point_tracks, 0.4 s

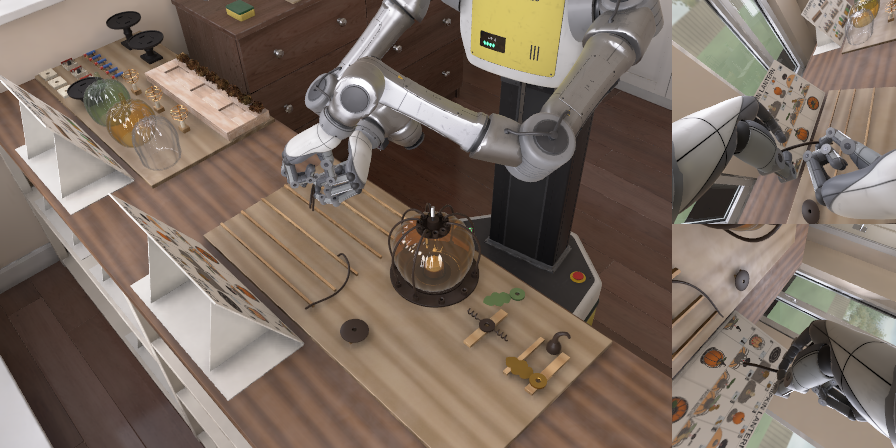R -43 -63 1333, -90 41 15, 25 76 -60, 0, tips 19 44 122, 20 57 124, 7 49 68, -11 47 60. L -45 -74 1263, 11 75 65, 99 -7 -9, 7, tips 17 -34 122, 19 -67 123, 6 -47 79, -11 -44 71. Base. Camera 1903, -10 -72 -69
0: (367.5, 166.3, 1.315)
1: (312.4, 188.2, 1.339)
2: (314.7, 195.4, 1.327)
3: (0.019, 0.044, 0.122)
4: (0.020, 0.057, 0.124)
5: (0.007, 0.049, 0.068)
6: (-0.011, 0.047, 0.060)
10: (302.2, 131.7, 1.184)
11: (318.2, 184.0, 1.262)
12: (304.4, 185.0, 1.264)
13: (0.017, -0.034, 0.122)
14: (0.019, -0.067, 0.123)
15: (0.006, -0.047, 0.079)
16: (-0.011, -0.044, 0.071)
base: (0.000, 0.000, 0.000)

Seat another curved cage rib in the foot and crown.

0: (367.5, 166.2, 1.315)
1: (312.4, 188.0, 1.339)
2: (314.7, 195.3, 1.327)
3: (0.018, 0.054, 0.117)
4: (0.021, 0.048, 0.119)
6: (-0.011, 0.046, 0.061)
10: (302.7, 132.6, 1.186)
11: (317.9, 184.8, 1.264)
12: (305.5, 185.7, 1.266)
13: (0.017, -0.036, 0.122)
14: (0.019, -0.067, 0.124)
15: (0.007, -0.047, 0.081)
16: (-0.011, -0.044, 0.072)
